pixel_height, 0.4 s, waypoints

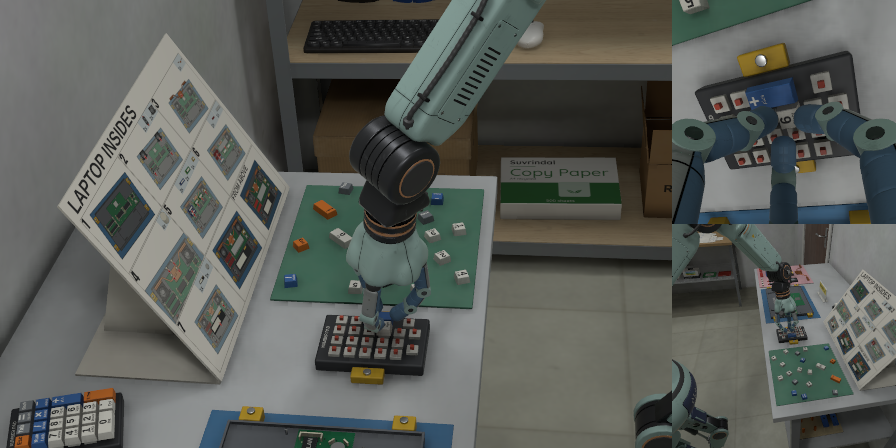R -18 903 1049, -10 98 16, 56 19 -81, 14, tips 0 -14 147, 14 8 147, -13 7 147. Base. Camera 960, -5 59 81, 100 8 0

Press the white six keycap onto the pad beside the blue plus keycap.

R382310057499500499486t500508500i493495500m508496500 B500500500
